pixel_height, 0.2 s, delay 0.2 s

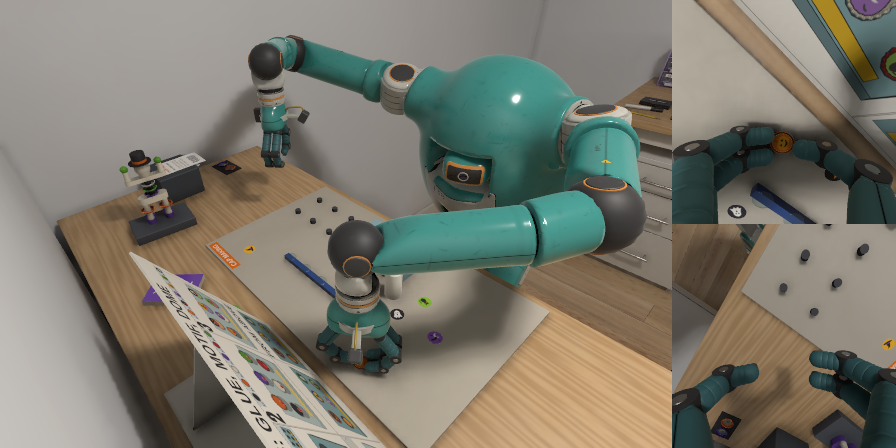R -158 438 874, 0 100 1, -17 1 -99, 48, tips 0 -33 129, 12 32 130, -12 32 130. L 9 546 372, 0 100 0, -99 0 15, 17, tips 0 17 128, 12 -17 130, -12 -18 130. Base. Camera 557, -3 59 81, 100 5 0

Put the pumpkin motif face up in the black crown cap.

R280160119500500500501t500500500i500500500m500500500 L359359019500500500498t500499500i500501499m500502499 B500500500
